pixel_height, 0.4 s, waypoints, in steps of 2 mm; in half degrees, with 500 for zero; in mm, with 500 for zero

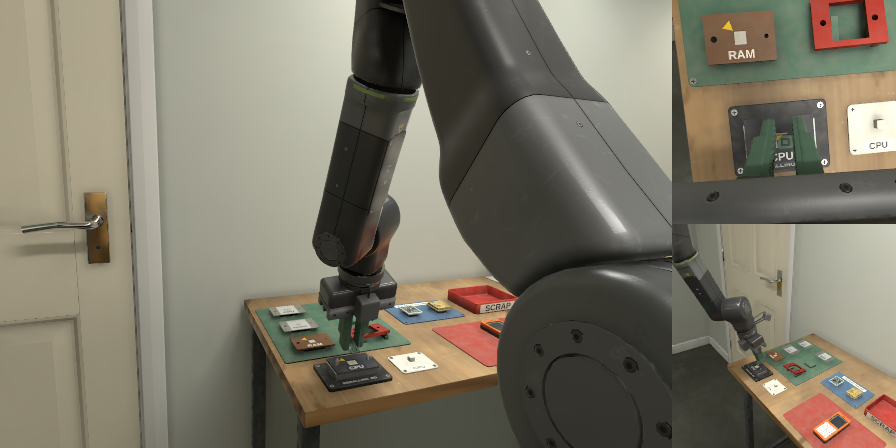R 36 303 662, -5 94 33, 93 -8 37, 15. Camera 1177, 1 17 99, 100 -3 0

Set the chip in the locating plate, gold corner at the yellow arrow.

R351338438500500500499
